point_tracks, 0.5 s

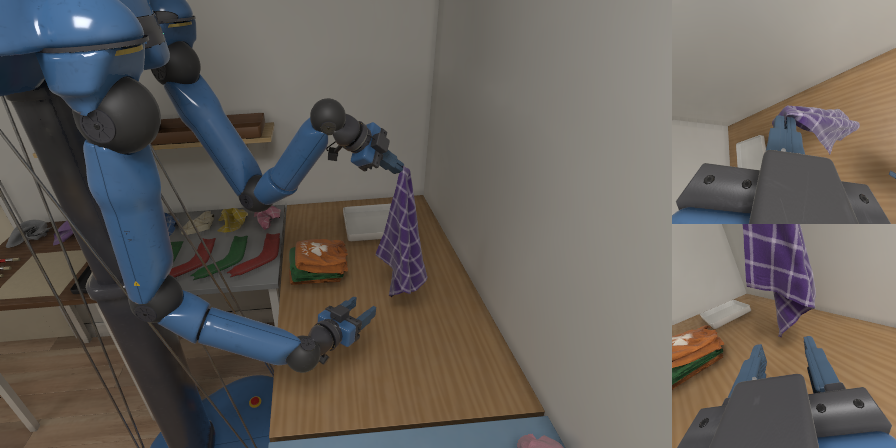R 66 215 999, 62 -28 74, 79 29 -54, 50. L 146 -138 949, 73 39 56, -25 92 -31, 2. Camera 895, -5 -85 -53
0: (331.8, 329.6, 0.911)
1: (349.9, 301.5, 1.019)
2: (372.4, 312.7, 0.980)
10: (360.9, 140.9, 0.882)
11: (394.4, 169.9, 0.945)
12: (396.2, 162.1, 0.952)

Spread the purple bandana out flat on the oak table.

0: (331.7, 329.6, 0.911)
1: (349.8, 301.5, 1.018)
2: (372.4, 312.7, 0.980)
10: (364.6, 141.7, 0.877)
11: (394.8, 170.4, 0.950)
12: (394.9, 163.7, 0.959)
